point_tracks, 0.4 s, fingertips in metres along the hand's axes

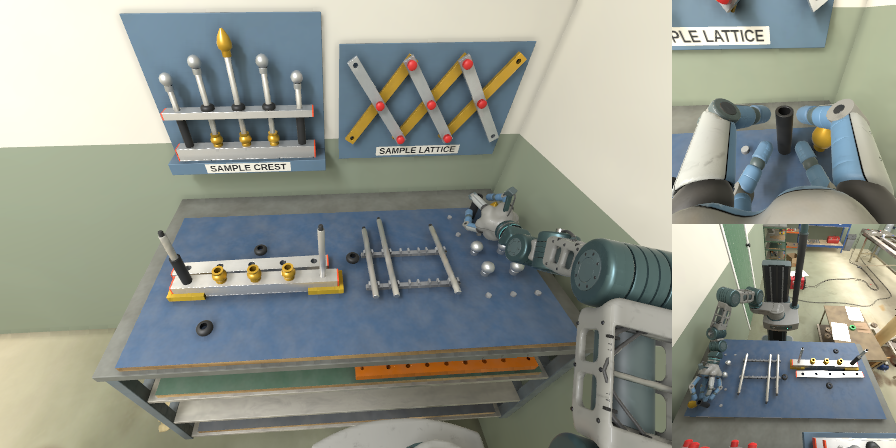R 442 -56 927, 0 -45 89, 70 64 32, 53, tips 0 -36 157, 35 0 157, 0 36 157, -35 0 157. Base. Head -4 43. Camera 682, 0 -73 -68
0: (497.8, 222.2, 0.820)
1: (472.5, 196.9, 0.915)
2: (485.6, 212.4, 0.938)
3 thumb: (0.000, -0.036, 0.157)
4 index: (0.035, 0.000, 0.157)
5 middle: (0.000, 0.036, 0.157)
6 ring: (-0.035, 0.000, 0.157)
base: (0.000, 0.000, 0.000)
head: (-0.064, 0.749)

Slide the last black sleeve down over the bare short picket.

0: (493.2, 218.5, 0.841)
1: (469.3, 194.1, 0.937)
2: (482.3, 209.2, 0.959)
3 thumb: (0.000, -0.035, 0.158)
5 middle: (0.000, 0.035, 0.158)
6 ring: (-0.035, 0.000, 0.158)
